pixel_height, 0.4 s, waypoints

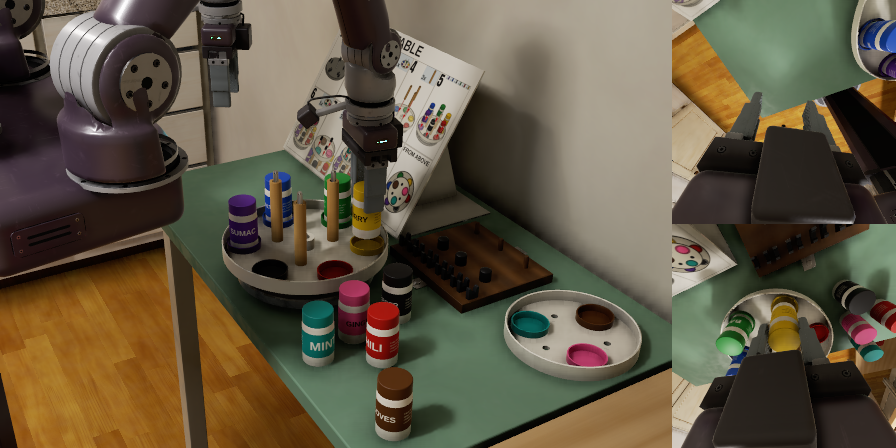R 48 573 1123, 0 100 0, 33 0 -94, 41. L -182 503 1368, 1 100 0, -8 0 -100, 60. Base. Camera 704, 0 48 88, 100 0 0

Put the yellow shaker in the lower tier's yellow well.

R367207112500500500494 L225091200 B500500500
